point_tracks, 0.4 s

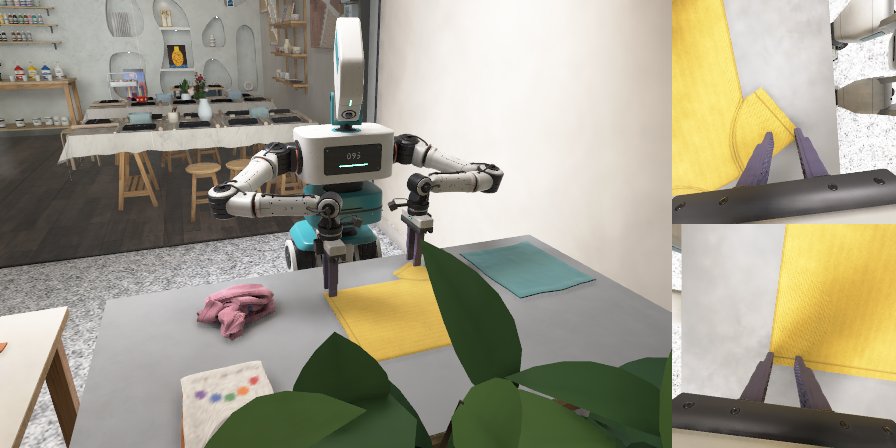R -16 188 1287, 0 92 39, 32 37 -87, 36. L 256 117 1462, 0 92 39, -32 -37 87, 36. Base. Camera 1478, 0 -92 -38
0: (329.3, 250.4, 1.240)
1: (326.5, 282.8, 1.311)
2: (332.5, 292.3, 1.262)
10: (415.2, 224.9, 1.416)
11: (408.6, 254.6, 1.486)
12: (416.7, 262.1, 1.437)
base: (0.000, 0.000, 0.000)

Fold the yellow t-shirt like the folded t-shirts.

0: (329.0, 255.6, 1.247)
1: (326.3, 287.5, 1.318)
2: (332.2, 297.1, 1.269)
10: (415.0, 229.3, 1.423)
11: (408.4, 258.7, 1.493)
12: (416.4, 266.2, 1.444)
